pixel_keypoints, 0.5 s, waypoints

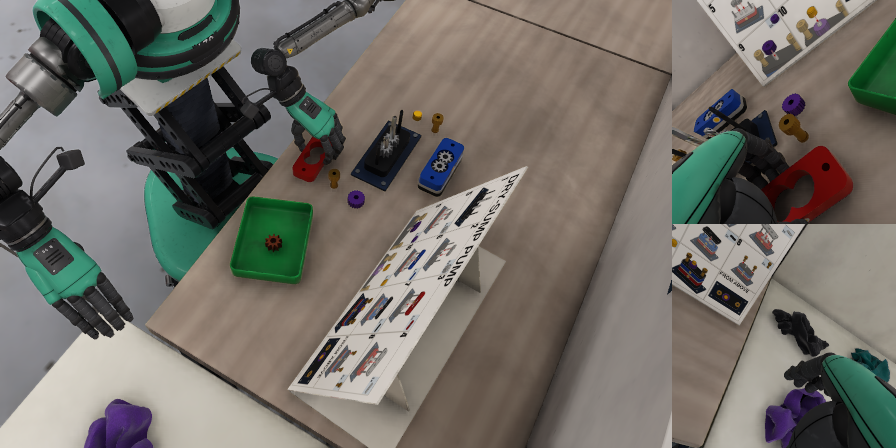R -353 103 855, -1 51 86, 74 58 -34, 96, tips 15 -12 123, 21 106 124, 4 106 125, -13 107 122, -28 104 102. L -45 -153 1224, 0 51 86, -87 -42 25, 44, tips 16 -17 124, 20 -77 125, 4 -76 126, -13 -76 122, -28 -72 109. Base. Camera 997, 1 -51 -86

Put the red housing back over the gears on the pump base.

R233546500t500500500 L528271417514331423536344425t500464489i500522495m501512497r500505499l500500500
